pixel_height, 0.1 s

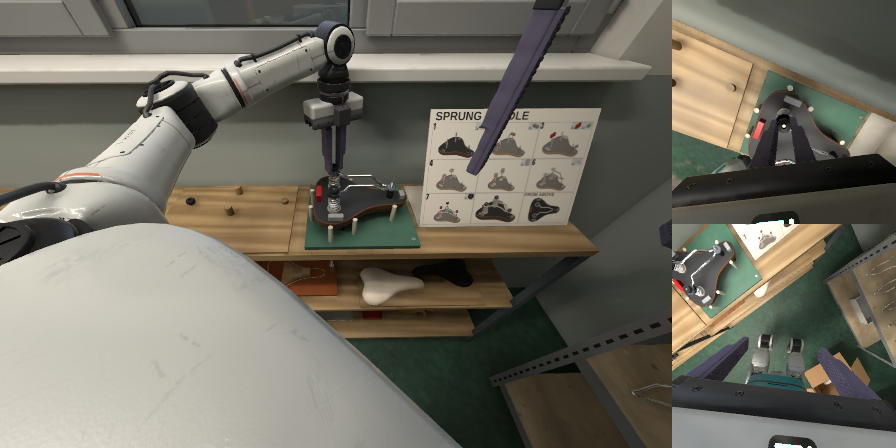R 194 116 152, 0 100 0, 75 0 -67, 128. L -6 330 531, -1 100 0, 85 1 52, 22. Base. Camera 468, 0 73 69, 100 0 0

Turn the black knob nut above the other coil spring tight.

R565187353 L333165138499558500478
